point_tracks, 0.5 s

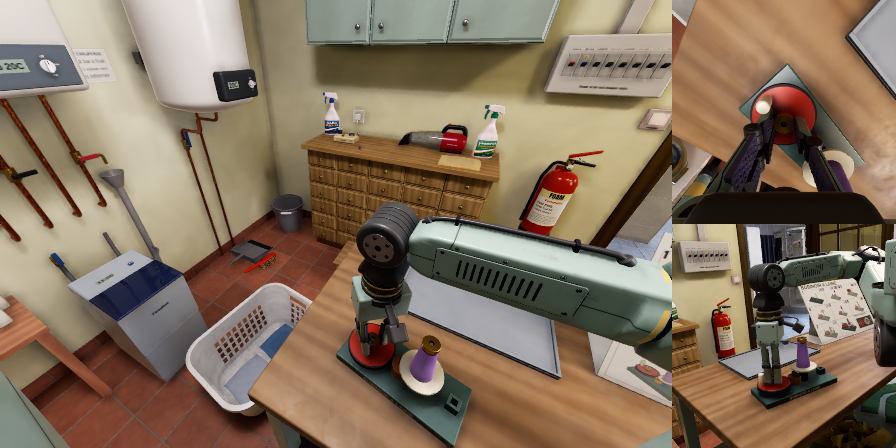R 71 215 480, 0 82 57, 98 -10 15, 25. Base. Camera 1355, 0 -83 -56
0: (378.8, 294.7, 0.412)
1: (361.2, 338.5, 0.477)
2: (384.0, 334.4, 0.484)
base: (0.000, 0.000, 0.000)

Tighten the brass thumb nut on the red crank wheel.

0: (380.1, 294.2, 0.411)
1: (362.9, 346.5, 0.463)
2: (383.9, 326.8, 0.496)
